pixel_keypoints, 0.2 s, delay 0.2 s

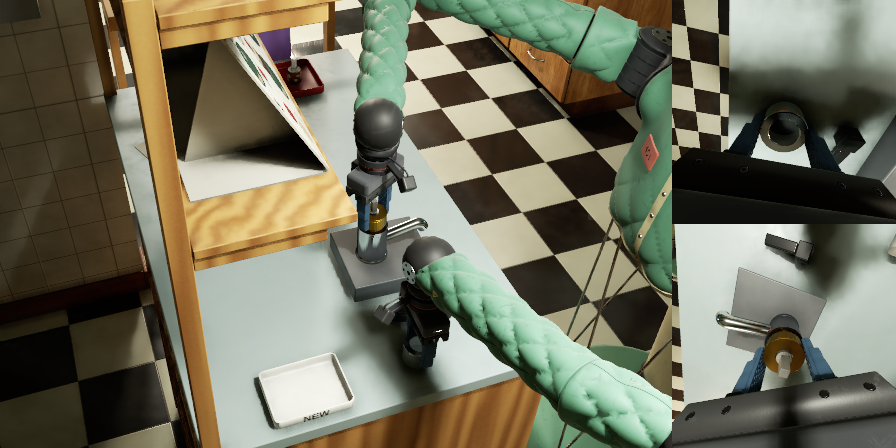R 70 -16 1555, -1 73 68, -65 52 -56, 49. L 147 216 1472, -1 74 68, -30 -65 70, 56. Base. Camera 1185, 1 -73 -68

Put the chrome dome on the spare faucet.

R539410500549469502524503498 L588613500575663497588701504 B500500500
